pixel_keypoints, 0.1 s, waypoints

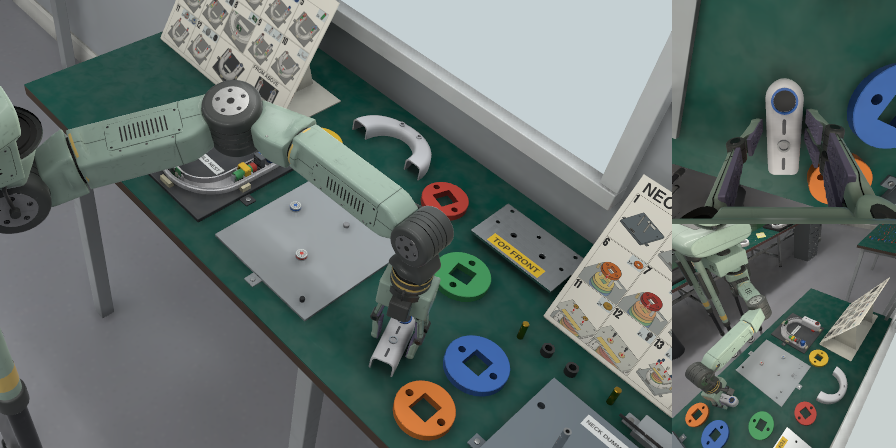R 100 184 1314, -10 68 73, 91 35 -21, 54. Base. Camera 1093, 10 -68 -73

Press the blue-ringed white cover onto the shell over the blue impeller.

R570599502544657500572674504 B500500500
